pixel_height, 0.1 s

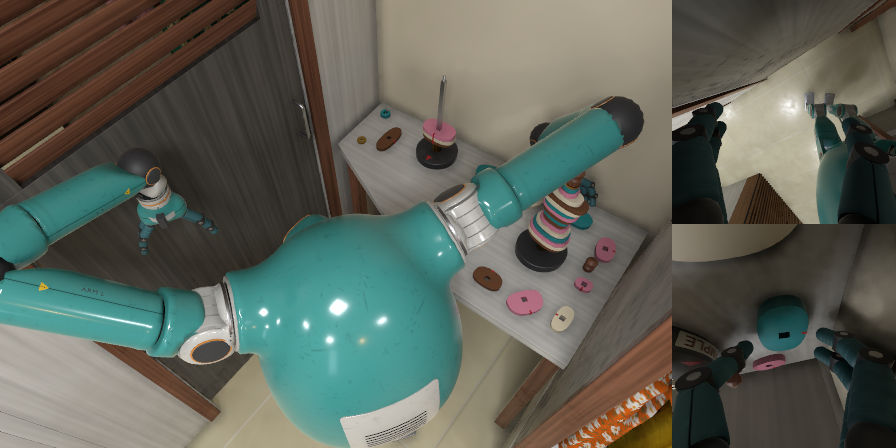R 524 1083 732, 45 80 -40, 78 -12 62, 69, tips 0 -43 145, 12 43 147, -12 42 146. L -426 828 552, -9 100 4, 96 8 27, 126, tips 0 75 145, 12 -74 147, -12 -74 147. Base. Camera 1113, -9 82 56, 99 10 0

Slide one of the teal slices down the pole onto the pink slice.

R575212020500499500478t500512500i500488499m500488500 L178236285 B500500500
